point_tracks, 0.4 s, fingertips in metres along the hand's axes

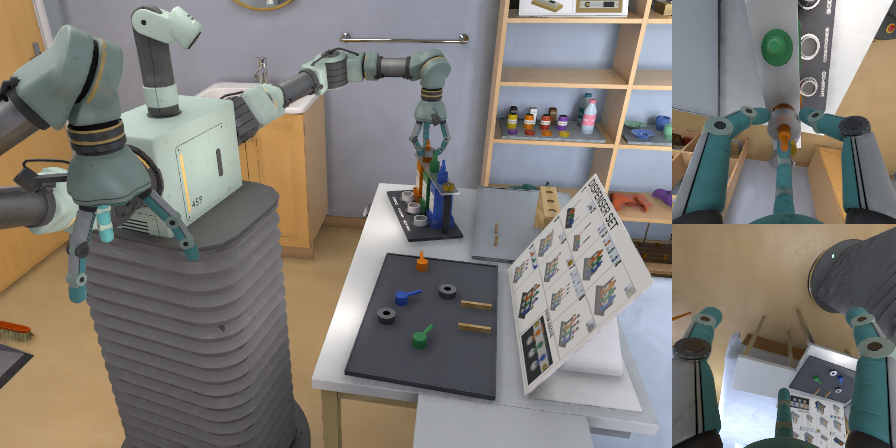R -270 42 704, 2 88 47, 38 -44 81, 142, tips 0 -82 147, 71 41 147, -71 41 147. L 269 -217 1596, 2 88 47, -86 26 -44, 39, tips 0 28 146, 23 -14 147, -24 -14 147. Base. Camera 1537, -2 -88 -47
0: (104.9, 169.3, 0.647)
1: (77.3, 290.1, 0.638)
2: (165.1, 227.7, 0.769)
3 thumb: (0.000, -0.082, 0.147)
4 index: (0.071, 0.041, 0.147)
5 middle: (-0.071, 0.041, 0.147)
10: (429.7, 108.1, 1.539)
11: (419.3, 150.5, 1.583)
12: (435.2, 146.5, 1.609)
13 thumb: (0.000, 0.028, 0.146)
14 index: (0.023, -0.014, 0.147)
15 middle: (-0.024, -0.014, 0.147)
base: (0.000, 0.000, 0.000)

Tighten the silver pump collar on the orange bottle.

0: (105.1, 169.4, 0.647)
1: (77.5, 290.1, 0.638)
2: (165.3, 227.7, 0.770)
10: (429.8, 108.0, 1.540)
11: (419.5, 150.6, 1.581)
12: (434.9, 146.1, 1.611)
13 thumb: (0.000, 0.029, 0.146)
15 middle: (-0.025, -0.015, 0.146)
